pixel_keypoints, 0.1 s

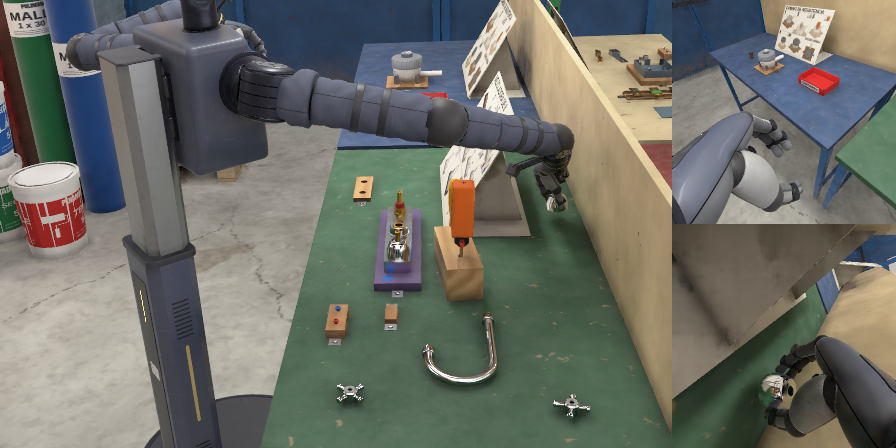R 504 -55 1856, 42 79 46, -18 -42 89, 39, tips 15 19 124, 24 73 126, 6 72 125, -10 41 57, -22 41 51. L -223 -460 2261, 49 86 16, -47 41 -78, 38, tips 15 -21 124, 23 -74 125, 6 -73 126, -10 -41 66, -21 -39 60. Base. Camera 838, -6 -90 -43

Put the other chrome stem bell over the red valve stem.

R703394489722465493714454486t502517497i499491499m500492498r500500500l500500500 L398196500t501500500i500500500r500500499l501500499 B500500500
